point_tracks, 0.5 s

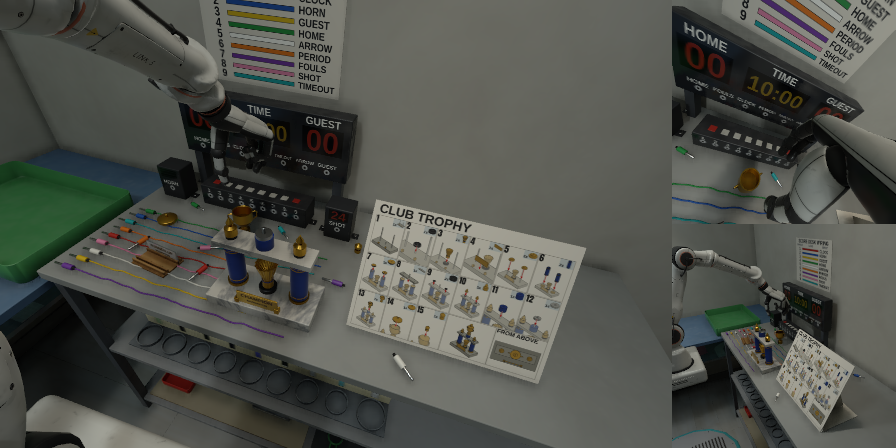R -243 -135 777, -18 75 64, 53 -47 70, 71, tips 21 20 177, 33 113 178, 9 113 178, -14 57 94, -30 55 85. Base. Camera 634, 8 -78 -62
0: (237.7, 123.9, 0.701)
1: (224.6, 175.9, 0.745)
2: (251.8, 163.3, 0.809)
3: (0.021, 0.020, 0.177)
4: (0.033, 0.113, 0.178)
5: (0.009, 0.113, 0.178)
6: (-0.014, 0.057, 0.094)
7: (-0.030, 0.055, 0.085)
base: (0.000, 0.000, 0.000)

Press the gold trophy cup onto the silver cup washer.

0: (235.8, 132.7, 0.742)
1: (229.6, 184.4, 0.779)
2: (245.4, 168.5, 0.851)
4: (0.033, 0.112, 0.178)
6: (-0.014, 0.057, 0.093)
7: (-0.030, 0.055, 0.084)
